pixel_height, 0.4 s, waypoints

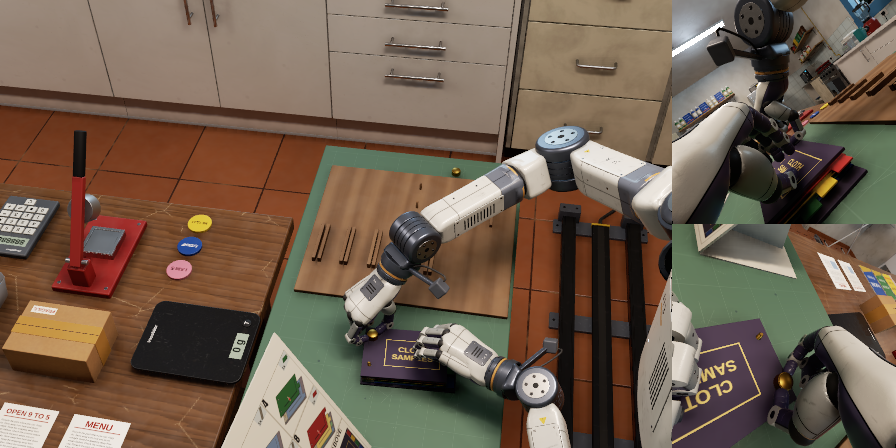R 15 1279 983, 0 100 0, -86 1 -51, 7, tips 18 32 106, 19 61 107, 6 45 63, -10 43 56, -22 41 51. L 125 1255 934, -56 71 42, 56 70 -44, 14, tips 14 -33 124, 21 -62 126, 4 -62 125, -12 -63 122, -28 -65 109. Base. Camera 1304, -3 71 71, 100 4 0

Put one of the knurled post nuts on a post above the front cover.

R371338022500580500493t501508496i501491496m500499501r500499500l501500501 L431353037499500499526t502526502i500500500m500500500r500499500 B500500500
